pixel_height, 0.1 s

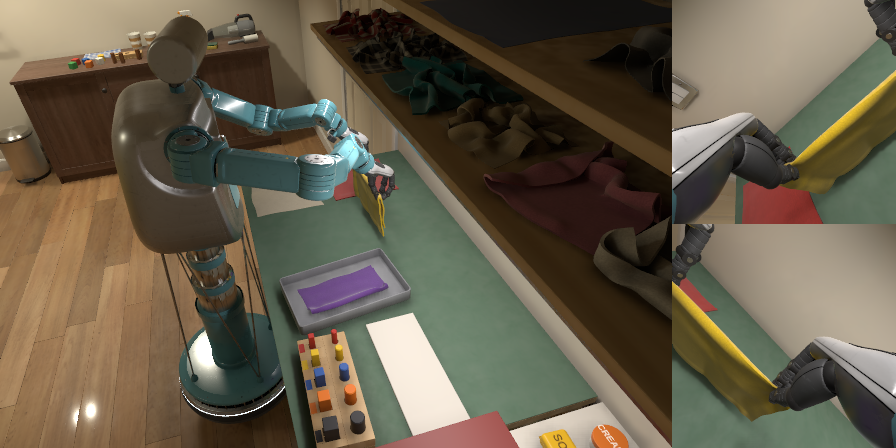R 90 847 1260, 0 100 0, 93 0 36, 1, tips 15 35 126, 21 51 126, 5 51 126. L 27 846 1468, 0 100 -1, -96 0 -27, 1, tips 15 -34 125, 22 -50 125, 6 -50 125. Base. Camera 1033, -4 60 80, 100 6 0

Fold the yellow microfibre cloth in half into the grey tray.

R380194186500500500499t504532486i499480491m500492495 L357161186500500500499t503470487i496520491m499508496 B500500500
